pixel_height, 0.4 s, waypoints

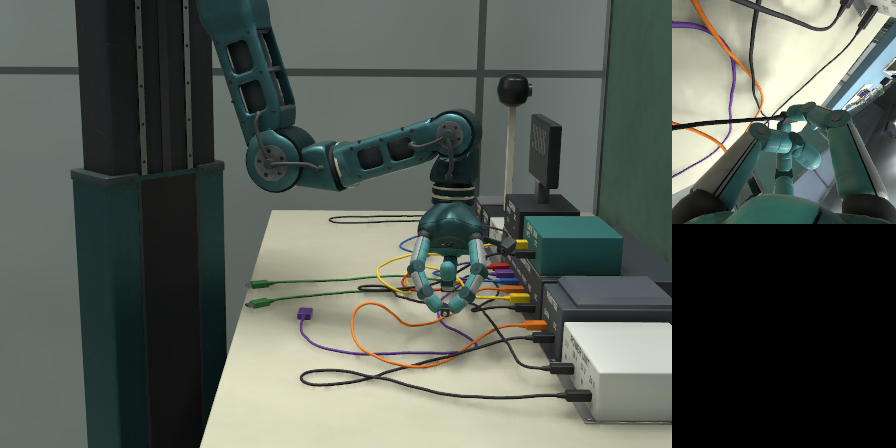R 149 400 1224, -12 73 -67, -13 -68 -72, 20, tips 0 29 104, 11 7 149, -11 7 150. Base. Camera 480, 0 23 97, 100 -1 0

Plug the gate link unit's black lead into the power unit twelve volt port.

R465318081503442501485t500500500i486492491m514491491 B500500500
